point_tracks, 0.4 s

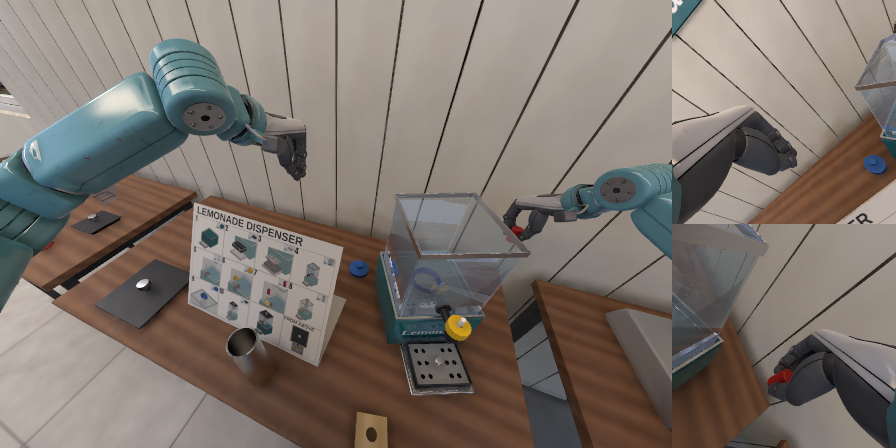R 439 25 551, 0 76 65, -10 -64 76, 13, tips 16 32 124, 22 61 125, 4 61 126. L -74 -104 445, 11 59 80, -41 76 -50, 0, tips 14 -39 125, 21 -48 125, 4 -49 125. Base. Head 6 40. Camera 603, 0 -76 -65
0: (542.6, 191.6, 0.473)
1: (518.4, 237.8, 0.539)
2: (508.8, 228.6, 0.564)
3: (0.016, 0.032, 0.124)
4: (0.022, 0.061, 0.125)
5: (0.004, 0.061, 0.126)
10: (279.0, 110.9, 0.348)
11: (295.2, 173.9, 0.440)
12: (300.1, 167.4, 0.450)
13: (0.014, -0.039, 0.125)
14: (0.021, -0.048, 0.125)
15: (0.004, -0.049, 0.125)
base: (0.000, 0.000, 0.000)
head: (0.112, 0.704)

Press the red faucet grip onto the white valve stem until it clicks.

0: (579.2, 151.4, 0.392)
1: (543.7, 209.6, 0.462)
2: (534.7, 204.2, 0.477)
3: (0.017, 0.046, 0.120)
4: (0.021, 0.053, 0.122)
5: (0.004, 0.054, 0.123)
10: (343.0, 115.1, 0.342)
11: (345.7, 179.1, 0.432)
12: (350.0, 172.4, 0.442)
13: (0.015, -0.042, 0.124)
14: (0.022, -0.049, 0.125)
